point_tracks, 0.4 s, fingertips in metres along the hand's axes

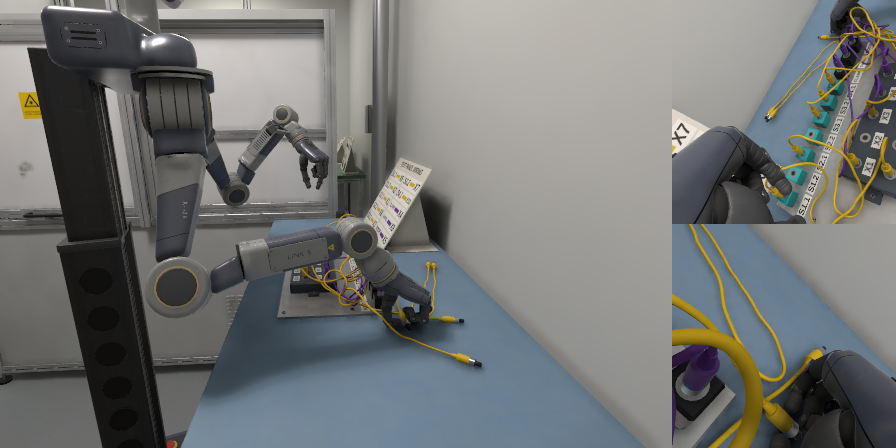R 144 212 760, 1 97 26, 97 -7 21, 10, tips 18 30 107, 18 65 108, 6 43 74, -10 40 66, -22 39 59. L -71 -123 1157, 1 96 26, -83 -14 54, 10, tips 15 -29 124, 15 -65 125, 7 -43 74, -10 -40 66, -21 -39 60. Base. Camera 405, -1 -96 -26
0: (407.2, 271.9, 0.728)
1: (398.1, 327.0, 0.757)
2: (411.6, 325.2, 0.763)
3 thumb: (0.018, 0.030, 0.107)
4 index: (0.018, 0.065, 0.108)
5 middle: (0.006, 0.043, 0.074)
6 ring: (-0.010, 0.040, 0.066)
7 little: (-0.022, 0.039, 0.059)
10: (311.2, 144.7, 1.125)
11: (308.6, 183.4, 1.165)
12: (316.1, 184.1, 1.149)
13 thumb: (0.015, -0.029, 0.124)
14 index: (0.015, -0.065, 0.125)
15 middle: (0.007, -0.043, 0.074)
16 ring: (-0.010, -0.040, 0.066)
17 little: (-0.021, -0.039, 0.060)
base: (0.000, 0.000, 0.000)

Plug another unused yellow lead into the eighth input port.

0: (407.4, 272.2, 0.728)
1: (400.1, 327.1, 0.757)
2: (410.0, 325.7, 0.762)
3 thumb: (0.018, 0.035, 0.107)
4 index: (0.018, 0.059, 0.108)
5 middle: (0.006, 0.044, 0.074)
7 little: (-0.021, 0.039, 0.060)
10: (311.2, 144.7, 1.125)
11: (308.6, 183.4, 1.165)
12: (316.2, 184.2, 1.149)
15 middle: (0.006, -0.043, 0.074)
16 ring: (-0.010, -0.041, 0.065)
